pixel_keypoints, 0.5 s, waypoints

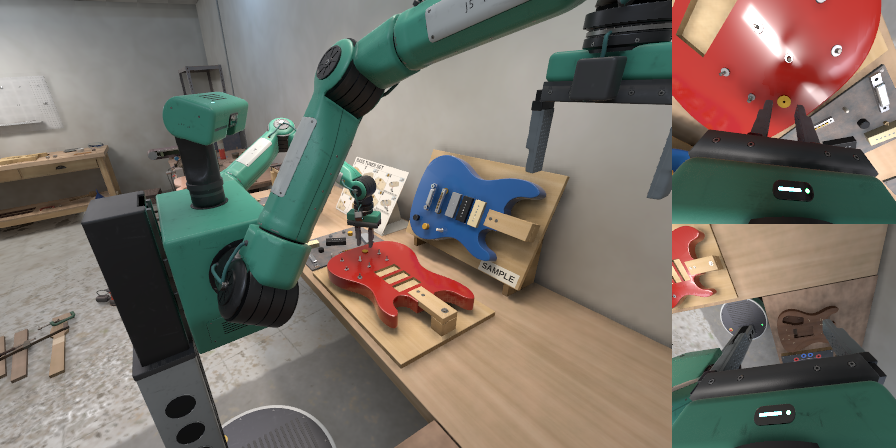R 277 -57 354, 6 91 41, 49 33 -81, 110. L 104 68 1167, 7 91 41, -91 -12 41, 33. Base. Camera 655, -6 -91 -41

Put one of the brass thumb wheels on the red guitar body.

R784236500 L527491509521534508535537508 B500500500
